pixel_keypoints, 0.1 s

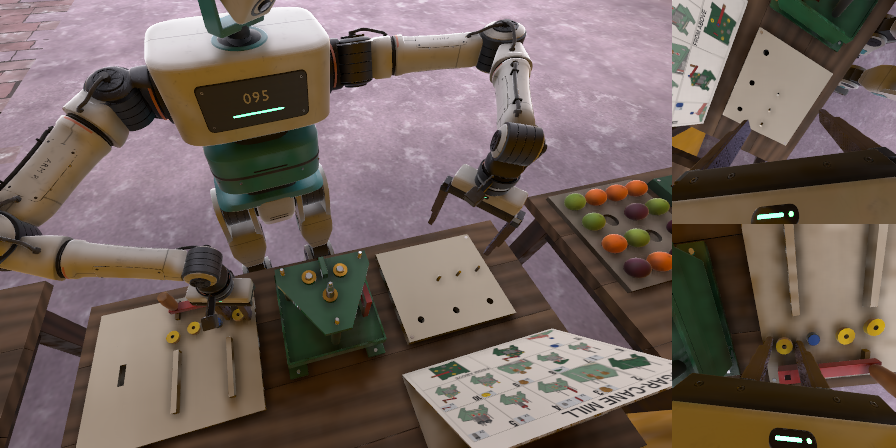R -249 229 759, -2 58 81, -100 -2 -1, 42. L 289 21 695, -2 58 81, -79 -50 34, 128. Base. Camera 760, 2 -59 -81

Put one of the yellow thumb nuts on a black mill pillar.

R389605500406633500398633500 L643462500 B500500500
